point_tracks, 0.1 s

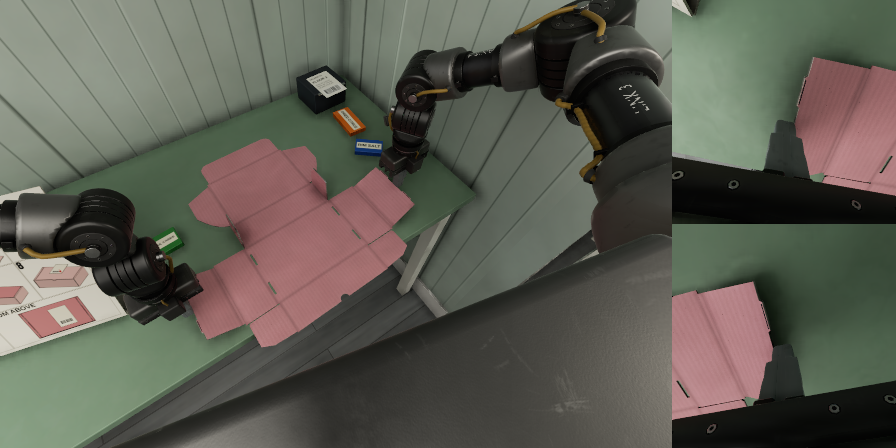R 160 -110 821, 1 52 85, 81 -50 30, 0. L -303 174 644, -1 54 84, 81 -49 32, 0. Base. Head -20 58. Camera 686, 0 -53 -85
0: (405.1, 146.1, 0.719)
1: (394.0, 181.9, 0.818)
2: (399.9, 178.3, 0.824)
10: (157.7, 287.1, 0.543)
11: (189.8, 306.2, 0.648)
12: (180.2, 311.9, 0.641)
base: (0.000, 0.000, 0.000)
head: (-0.354, 1.011)

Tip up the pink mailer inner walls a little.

0: (400.4, 143.7, 0.700)
1: (389.2, 180.9, 0.798)
2: (395.2, 177.3, 0.805)
10: (163.4, 277.0, 0.534)
11: (195.7, 297.5, 0.639)
12: (186.1, 303.2, 0.633)
head: (-0.352, 1.011)
